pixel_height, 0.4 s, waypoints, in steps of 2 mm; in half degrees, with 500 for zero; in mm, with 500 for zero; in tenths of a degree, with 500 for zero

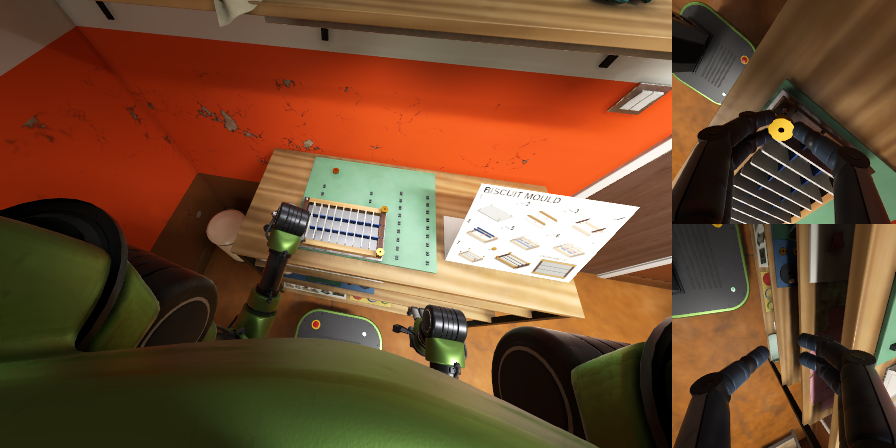R 245 783 52, 7 93 37, 16 -38 91, 31, tips 0 -25 145, 12 23 147, -12 23 146. L -139 716 333, 0 100 0, -39 0 92, 18, tips 0 17 145, 12 -18 146, -12 -18 146. Base. Camera 1614, 0 89 46, 100 0 0

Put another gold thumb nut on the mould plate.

R411321415500500500501t500500500i500500500m500501501 L293234448500500500485t500492497i500509497m500508497 B500500500
